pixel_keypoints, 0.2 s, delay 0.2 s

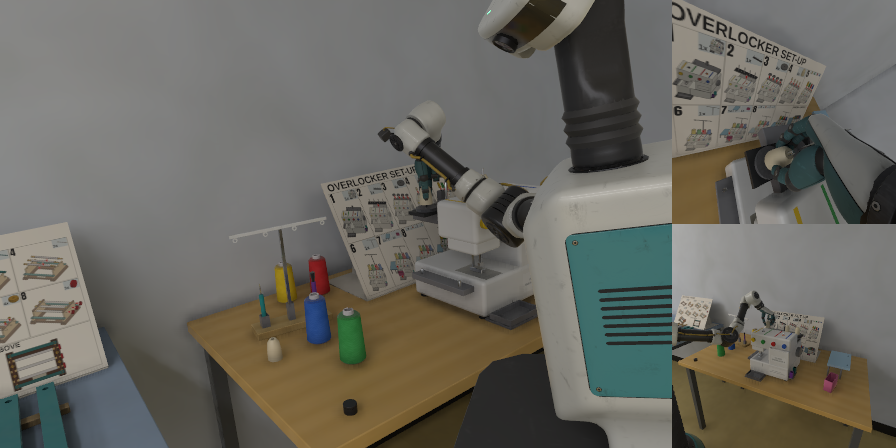R 235 -80 1307, 11 96 25, 19 -27 94, 23, tips 15 28 124, 24 66 126, 6 65 125, -10 43 56, -22 42 51. Base. Camera 1277, -10 -96 -25

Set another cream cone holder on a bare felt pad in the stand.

R585390502588460504588455499t500499500i500501500m500501500r500500500l501499501 B500500500
